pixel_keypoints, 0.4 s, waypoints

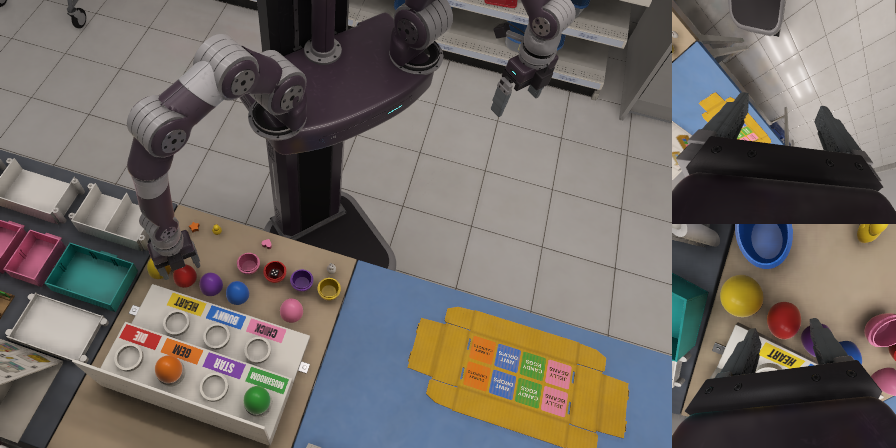R -383 106 1474, -2 49 87, 91 -35 22, 70. L 389 -269 1294, -3 49 87, 85 -44 28, 94. Base. Camera 1405, 3 -49 -87

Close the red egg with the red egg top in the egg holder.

R338543527331584526365564525 L695252500 B500500500
